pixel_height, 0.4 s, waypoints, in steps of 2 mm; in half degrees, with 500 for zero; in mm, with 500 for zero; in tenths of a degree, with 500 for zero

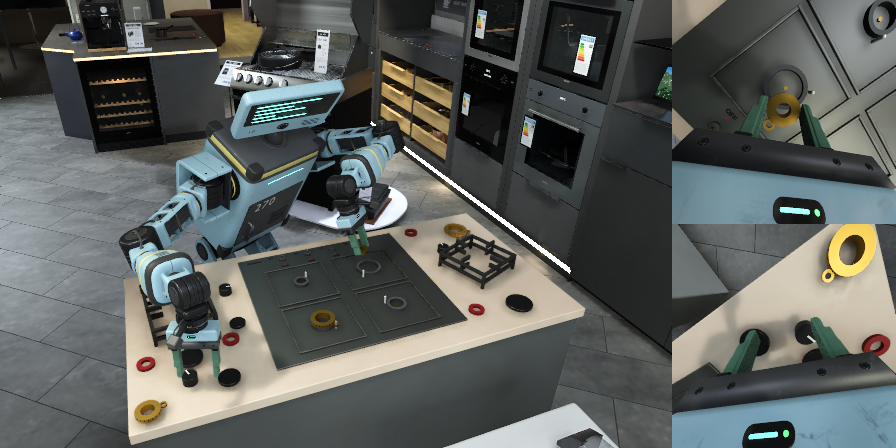R -319 882 878, 0 99 -14, -100 -1 -3, 72. L 78 864 1385, 30 94 -16, -46 -1 -89, 45. Base. Camera 1812, 0 49 87, 100 0 0

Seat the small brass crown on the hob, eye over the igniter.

R146397462494543502500 L334252477499551500487 B500500500
